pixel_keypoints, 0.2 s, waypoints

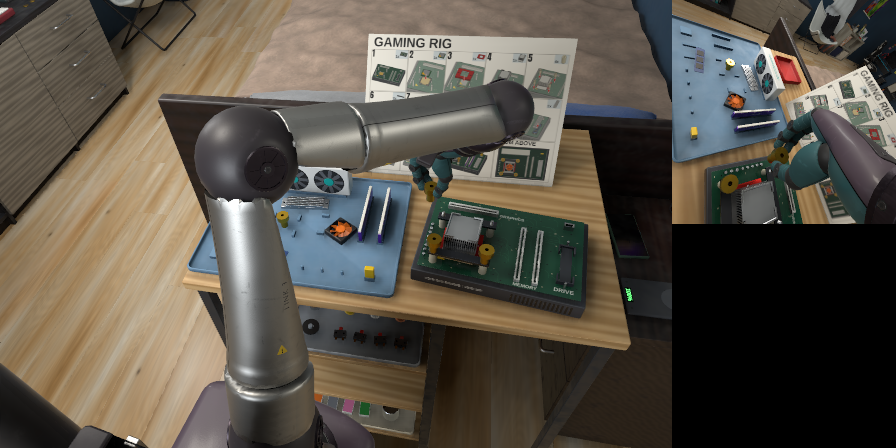R 164 -66 854, 11 67 73, -54 -58 61, 16, tips 15 30 124, 24 60 125, 7 62 125, -10 43 55, -22 41 51. Base. Camera 774, -8 -68 -73

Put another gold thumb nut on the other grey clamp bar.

R643355489640444496631434485t502516495i499492498m499492497r500500500l500500500 B500500500
